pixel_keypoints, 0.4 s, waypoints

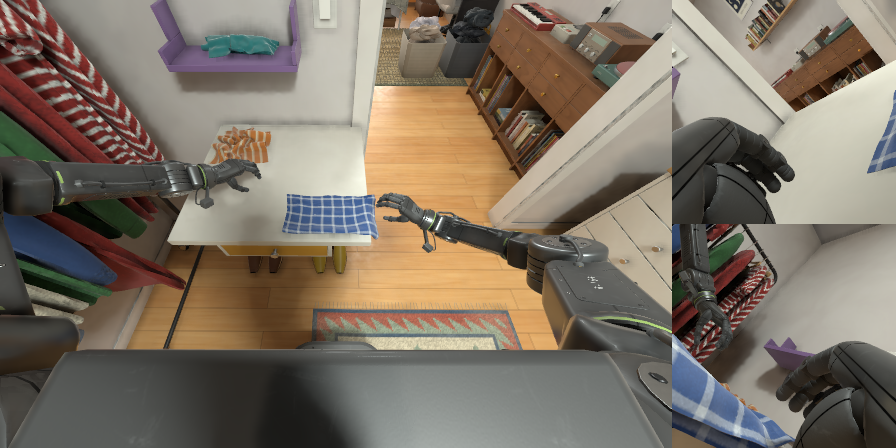R 148 -40 706, -79 -2 61, -46 -64 -61, 50, tips 12 8 104, 18 70 105, 3 70 105, -10 71 102, -23 73 92. L -254 -125 674, 30 24 92, -64 77 1, 40, tips 12 -13 105, 18 -65 105, 3 -66 105, -11 -66 102, -23 -68 92. Base. Head 0 57. Camera 1399, 0 -54 -84

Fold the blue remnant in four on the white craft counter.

R573482530538491519532470515t500500500i500500500m500500500r500500500l500500500 L384407500410446500421427500t500500500r500500500l500500500 B500500500
